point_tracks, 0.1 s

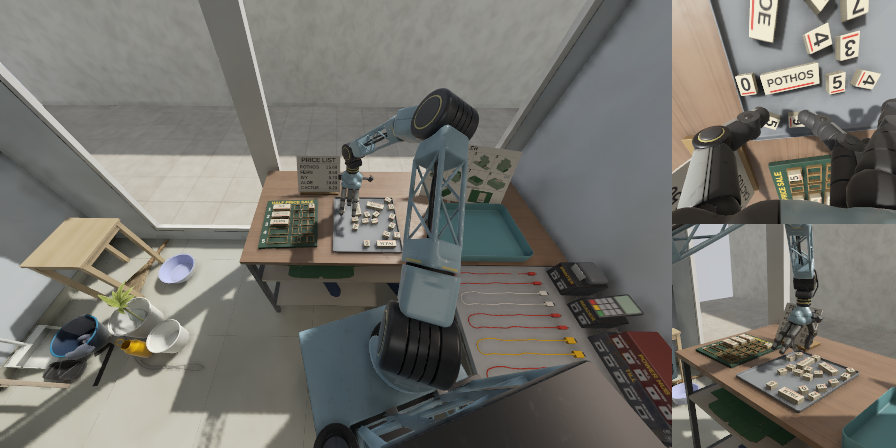R 75 -132 1171, -1 65 76, -16 75 -64, 39, tips 0 -32 176, 30 123 158, 0 30 178, -30 122 160. Camera 908, 0 -62 -78
0: (350.7, 179.3, 1.080)
1: (349.9, 194.0, 1.190)
2: (348.6, 201.5, 1.152)
3: (0.000, -0.032, 0.176)
4: (0.030, 0.123, 0.158)
5: (0.000, 0.030, 0.178)
6: (-0.030, 0.122, 0.160)

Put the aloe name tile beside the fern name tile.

0: (363.4, 179.1, 1.082)
1: (361.9, 193.7, 1.191)
2: (360.3, 201.2, 1.154)
4: (0.030, 0.125, 0.157)
6: (-0.030, 0.126, 0.156)
